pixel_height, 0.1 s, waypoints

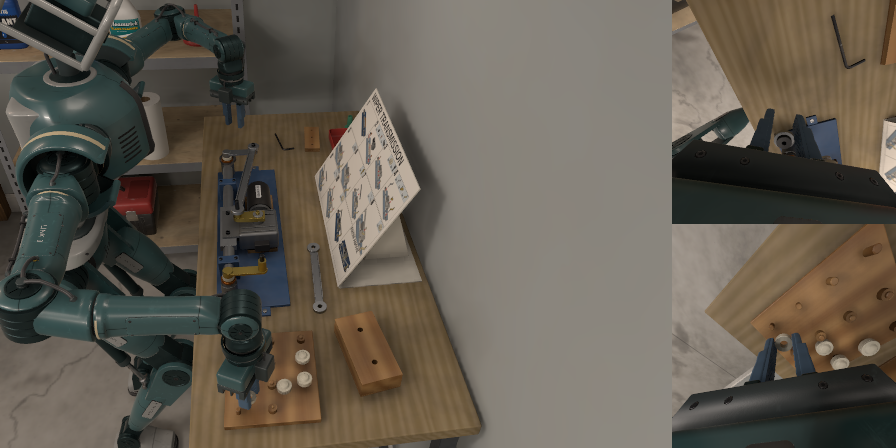R -115 872 565, 0 100 0, 32 0 95, 23. L -245 816 1384, 0 100 0, 93 0 -38, 27. Base. Camera 928, 3 65 76, 100 -4 0

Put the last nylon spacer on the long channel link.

R244355096500477501477 L234120112500499500500 B500500500
